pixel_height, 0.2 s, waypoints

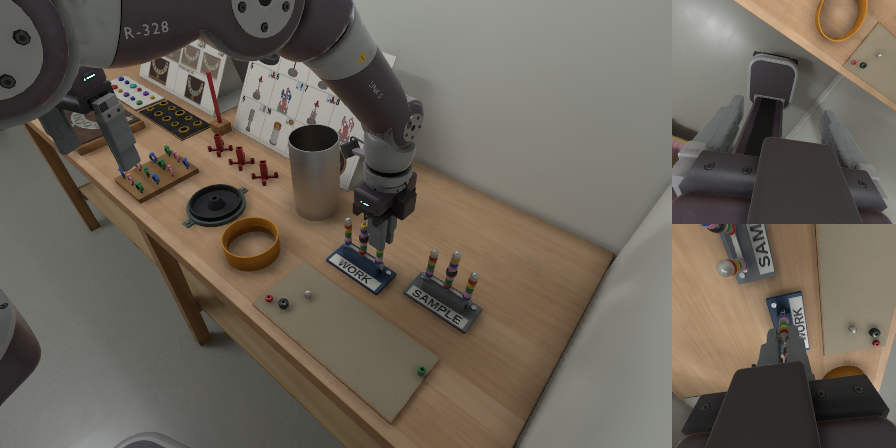R 71 487 463, 0 100 -1, -69 0 -73, 12. L -321 299 448, 0 100 0, 93 0 -37, 94. Base. Camera 592, -1 70 71, 100 1 0

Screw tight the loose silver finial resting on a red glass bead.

R380237105501602499497 L096149293500500500500 B500500500
